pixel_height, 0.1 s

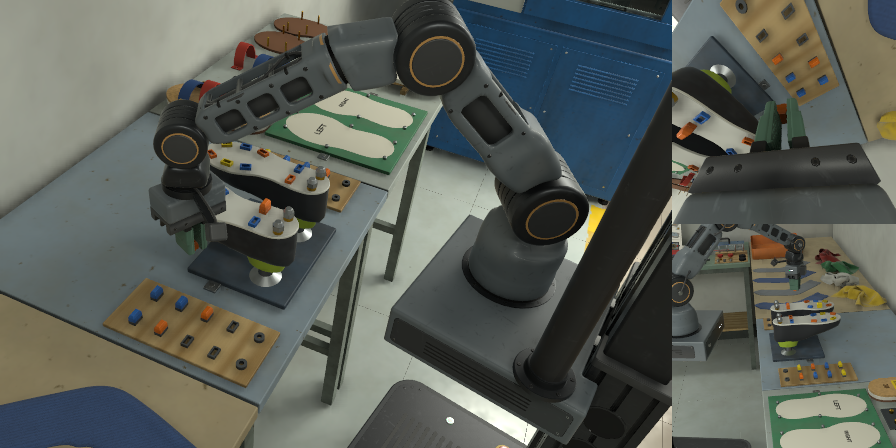R -154 647 692, 1 100 -1, -73 0 -68, 11. Base. Camera 830, 7 65 76, 99 -10 0

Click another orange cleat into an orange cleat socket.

R196210202500454500489 B500500500
